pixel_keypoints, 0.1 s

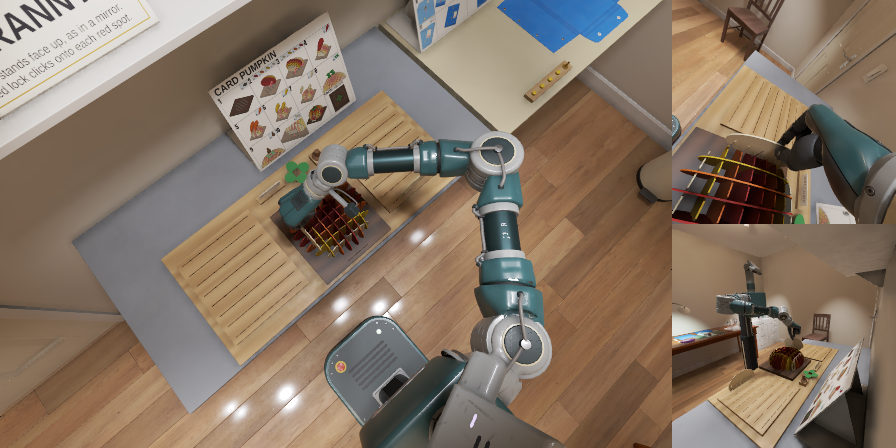R -94 2 928, -6 32 94, -83 52 -23, 0, tips 15 39 124, 17 52 125, 7 44 67, -10 41 61, -22 40 54. Base. Camera 1082, 1 -28 -96

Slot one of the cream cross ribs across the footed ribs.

R463479524468500521462506521t501505498i501495499m500500501r500500500l500500500 B500500500
